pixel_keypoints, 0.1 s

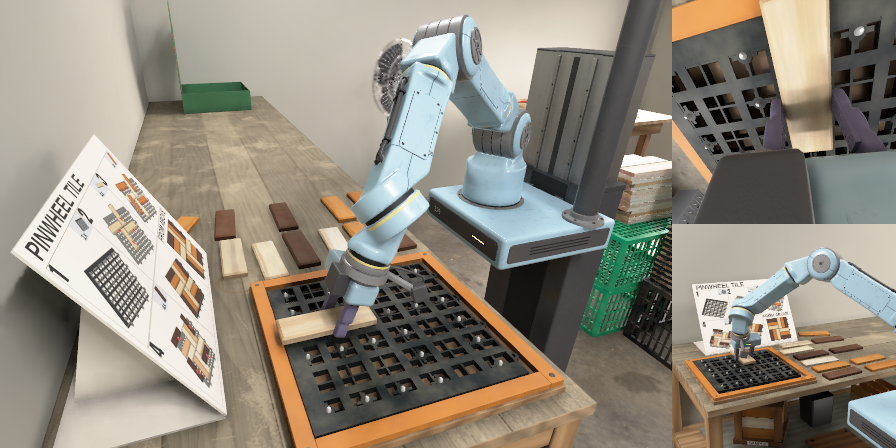R 6 148 612, -33 89 32, -32 -43 84, 46. Base. Camera 1304, 0 -90 -44

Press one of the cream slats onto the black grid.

R529558515509682521496646507
